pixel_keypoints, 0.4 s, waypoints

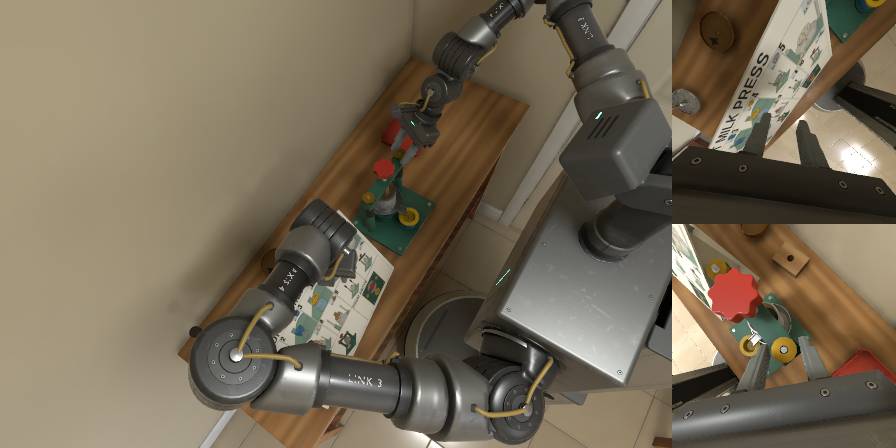R 172 -189 1087, -33 57 75, -43 -80 42, 40. L -5 114 899, 11 40 91, 99 7 -15, 35. Base. Camera 1993, -11 -41 -91

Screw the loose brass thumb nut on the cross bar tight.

R564352485568406503557383503 L490549500509578500485574500 B500500500
